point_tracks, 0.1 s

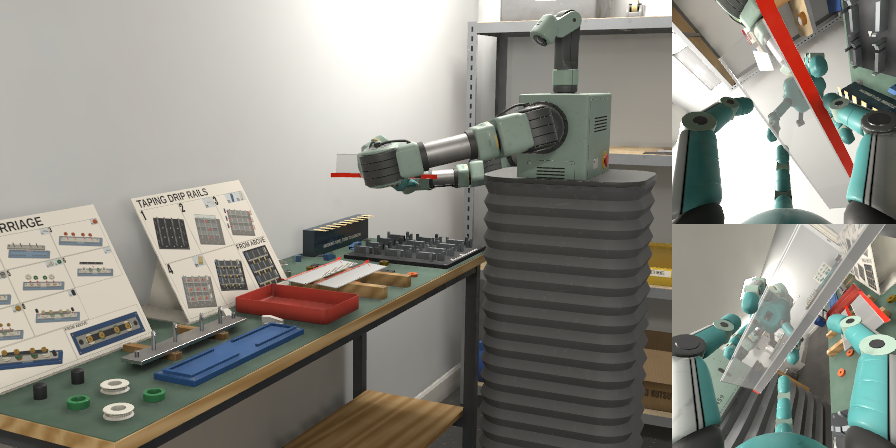R 170 -151 2582, -26 -5 -96, -6 100 -3, 107, tips 0 -61 147, 53 31 147, -53 31 147. L 185 -181 2548, 31 2 95, -5 100 -1, 83, tips 0 56 146, 40 -24 147, -39 -25 147. Base. Camera 505, 0 -99 -16
0: (401.3, 175.2, 2.697)
1: (394.7, 149.5, 2.584)
2: (392.4, 192.8, 2.579)
3: (0.000, -0.061, 0.147)
4: (0.053, 0.031, 0.147)
5: (-0.053, 0.031, 0.147)
10: (388.9, 156.2, 2.434)
11: (398.4, 178.0, 2.548)
12: (400.2, 142.2, 2.549)
13: (0.000, 0.056, 0.146)
14: (0.040, -0.024, 0.147)
15: (-0.039, -0.025, 0.147)
base: (0.000, 0.000, 0.000)

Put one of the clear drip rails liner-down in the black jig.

0: (397.0, 175.8, 2.684)
1: (392.5, 148.9, 2.571)
2: (390.5, 192.4, 2.563)
10: (388.8, 156.2, 2.434)
11: (398.4, 175.5, 2.548)
12: (400.0, 144.7, 2.548)
13: (0.000, 0.051, 0.146)
14: (0.040, -0.022, 0.146)
15: (-0.037, -0.022, 0.147)
